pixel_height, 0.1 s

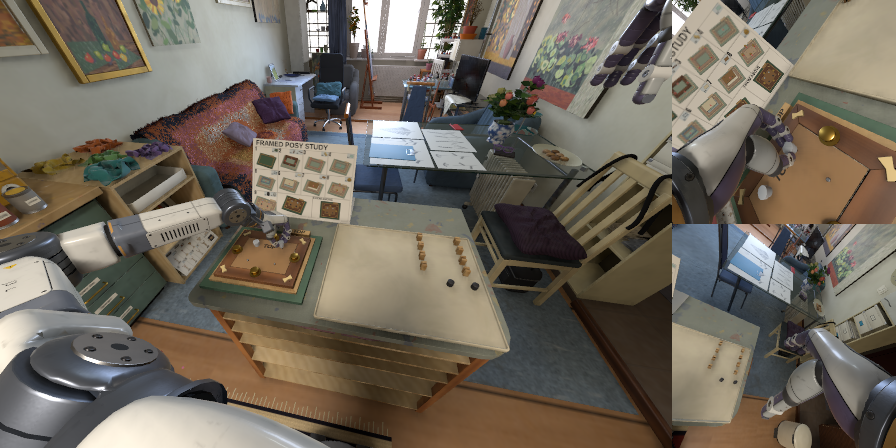R 373 55 339, 0 100 0, 42 0 91, 96, tips 15 -12 123, 21 106 124, 4 106 125, -13 107 122, -28 104 102. L -181 524 514, 0 100 0, -59 0 -81, 13, tips 15 -30 124, 24 -59 125, 7 -58 125, -10 -43 56, -22 -42 51. Base. Head 25 41. Camera 598, 0 66 75, 100 0 0

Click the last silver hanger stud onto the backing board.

R622082543 L280242066500500500487t500486496i499505498m499509496r500501500l500500500 B500500500
